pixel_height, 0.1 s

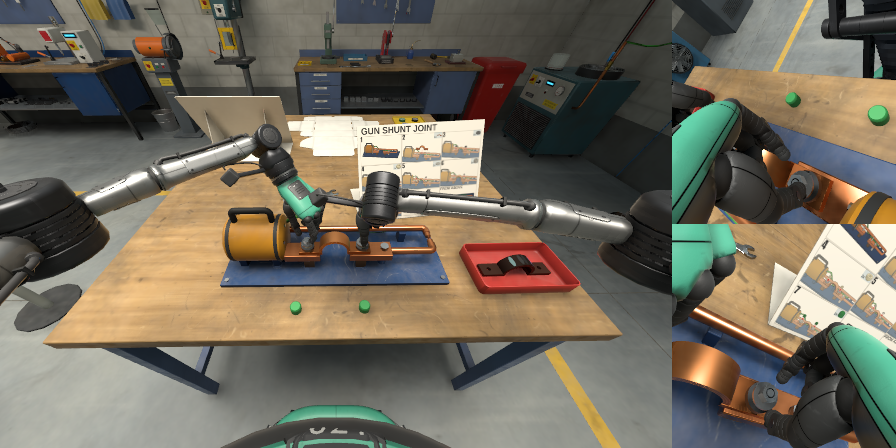R 68 403 369, -1 100 0, 17 0 99, 15, tips 13 25 124, 16 68 126, 7 44 65, -10 42 58, -22 41 52. L -75 397 363, -1 100 0, -78 0 63, 13, tips 16 -27 124, 15 -68 125, 7 -44 65, -10 -42 58, -22 -41 52. Base. Head 0 42. Camera 521, 0 70 71, 100 0 0

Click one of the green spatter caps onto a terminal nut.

R364245116500476500508t501494500i499507500m500499508r500499505l501499504 L300248114500458500511t499508500i500493500m499501507r500501506l501502505 B500500500
